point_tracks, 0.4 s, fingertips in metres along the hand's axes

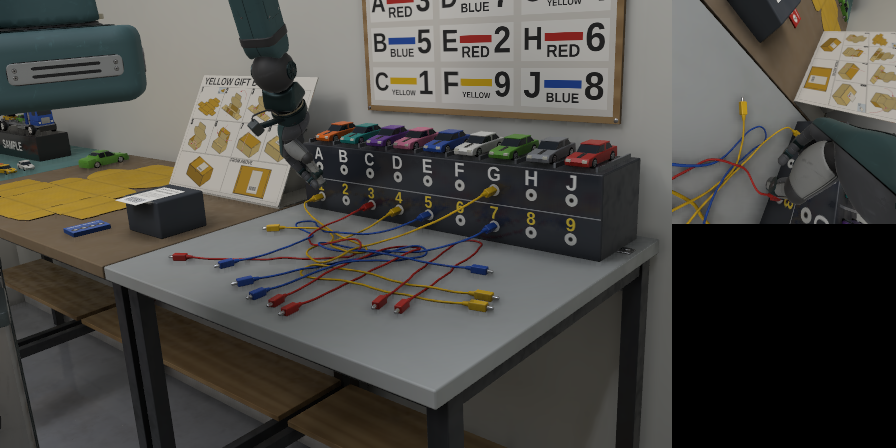R -36 -81 1390, 57 81 12, -31 8 95, 12, tips 15 28 124, 15 66 125, 6 44 73. Base. Camera 407, -7 -96 -28
0: (279.6, 128.8, 1.375)
1: (318.7, 179.6, 1.375)
2: (314.0, 181.8, 1.405)
3 thumb: (0.015, 0.028, 0.124)
4 index: (0.015, 0.066, 0.125)
5 middle: (0.006, 0.044, 0.073)
base: (0.000, 0.000, 0.000)

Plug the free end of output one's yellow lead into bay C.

0: (266.8, 125.9, 1.369)
1: (289.8, 186.2, 1.373)
2: (290.4, 184.3, 1.404)
3 thumb: (0.015, 0.027, 0.124)
4 index: (0.015, 0.065, 0.125)
5 middle: (0.006, 0.044, 0.074)
